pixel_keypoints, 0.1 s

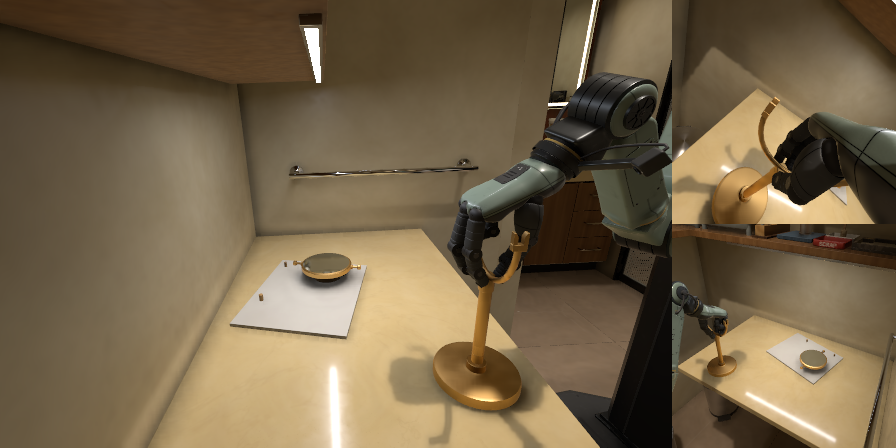R 224 70 484, -1 94 33, -100 -2 4, 9, tips 20 42 147, 31 70 149, 8 70 149, -13 51 68. Base. Camera 426, -4 -94 -33

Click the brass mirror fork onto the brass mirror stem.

R663467509657584509644585508t505540480i495479491m498480490r500499500 B500500500
